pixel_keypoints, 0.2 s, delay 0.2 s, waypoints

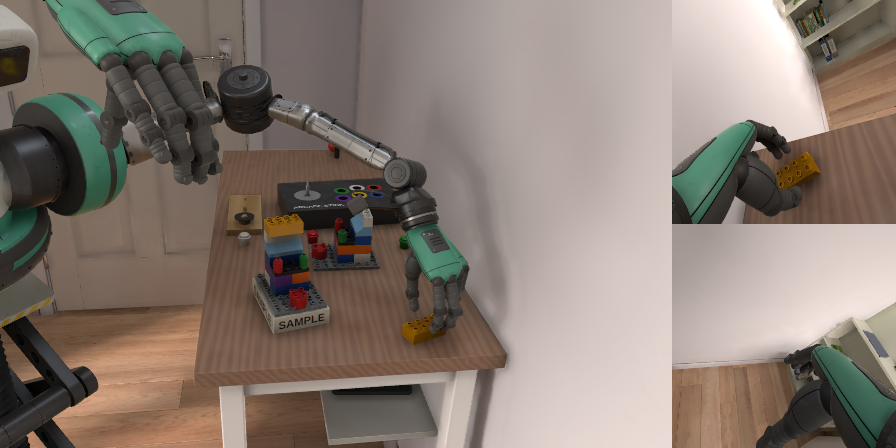R -154 -64 480, -4 90 42, 85 25 -46, 96, tips 15 -12 123, 21 106 124, 4 106 125, -13 107 122, -28 104 102. L 142 141 881, -3 91 42, -49 -38 78, 46, tips 15 -16 124, 24 -77 125, 6 -77 125, -10 -40 66, -22 -39 60. Base. Camera 537, 4 -90 -43

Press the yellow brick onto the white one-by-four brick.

R305162499276368500370407500 L595548510577635504598661515t500496500i500507500m500506500r500500500l501500499 B501500500
